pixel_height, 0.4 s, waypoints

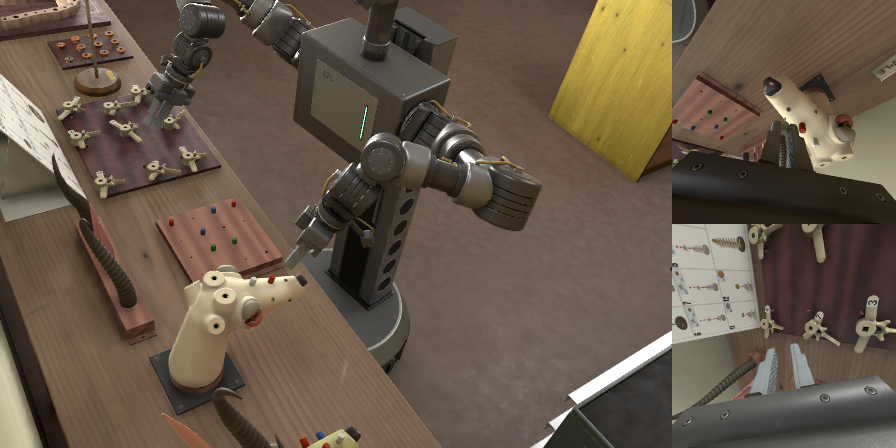R -330 986 1355, -43 86 -27, 62 50 60, 20. L 41 923 864, -46 89 -7, -29 -22 -93, 10. Base. Camera 1162, 9 68 72, 99 -13 0

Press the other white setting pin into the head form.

R153120176 L292264231500498502490 B500500500
